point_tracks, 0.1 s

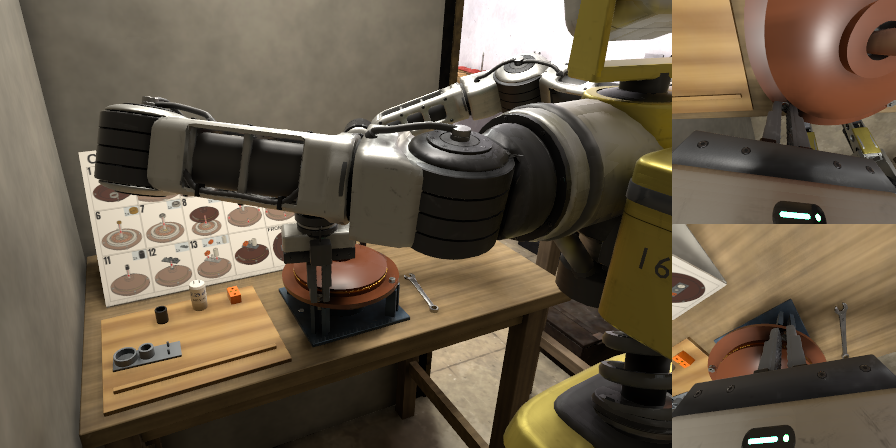R 44 32 995, 1 90 43, 99 -7 13, 9. L -27 115 823, 1 90 43, 99 -7 12, 9. Base. Camera 542, -1 -91 -42
0: (357.7, 182.6, 0.944)
1: (349.7, 239.5, 0.993)
2: (364.1, 238.4, 0.997)
10: (316.8, 226.9, 0.771)
11: (327.3, 291.6, 0.824)
12: (309.8, 293.1, 0.821)
base: (0.000, 0.000, 0.000)

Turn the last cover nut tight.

0: (358.7, 182.5, 0.944)
1: (351.1, 238.4, 0.998)
2: (364.6, 239.2, 0.994)
10: (315.9, 226.7, 0.772)
11: (326.0, 292.8, 0.821)
12: (309.8, 291.6, 0.825)
